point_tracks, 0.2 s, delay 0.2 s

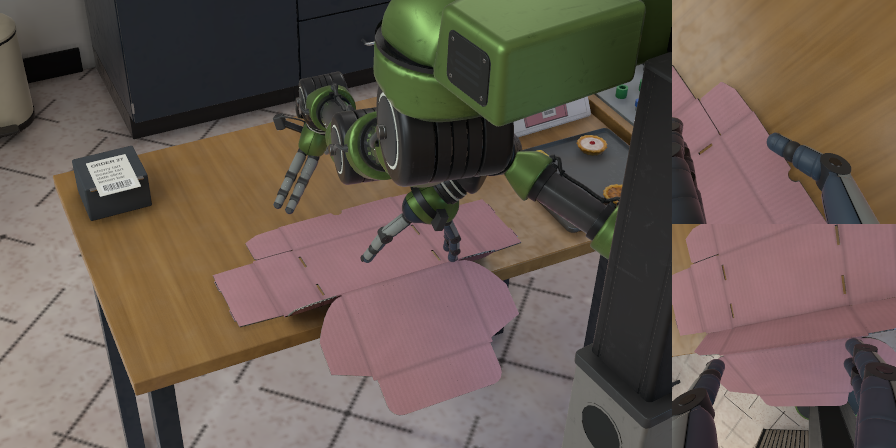R 122 46 1717, -23 67 70, 93 -5 35, 126, tips 0 -75 145, 12 74 147, -12 74 147. L -66 -68 1956, -30 80 52, 28 -45 85, 76, tips 0 -8 136, 12 -102 130, -12 -102 130. Base. Camera 2009, -1 -79 -62
0: (431.5, 200.2, 1.633)
1: (368.5, 253.8, 1.691)
2: (450.1, 248.3, 1.743)
3: (0.000, -0.075, 0.145)
4: (0.012, 0.074, 0.147)
5: (-0.012, 0.074, 0.147)
10: (317.8, 131.7, 1.894)
11: (307.0, 176.0, 1.997)
12: (291.0, 197.6, 1.915)
13: (0.000, -0.008, 0.136)
14: (0.012, -0.102, 0.130)
15: (-0.012, -0.102, 0.130)
base: (0.000, 0.000, 0.000)

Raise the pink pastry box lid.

0: (431.5, 200.2, 1.633)
1: (368.5, 253.9, 1.691)
2: (450.1, 248.3, 1.743)
3: (0.000, -0.075, 0.146)
10: (317.8, 131.6, 1.894)
11: (306.2, 177.0, 1.992)
12: (291.8, 196.4, 1.919)
13: (0.000, -0.018, 0.128)
14: (0.012, -0.102, 0.129)
15: (-0.012, -0.103, 0.128)
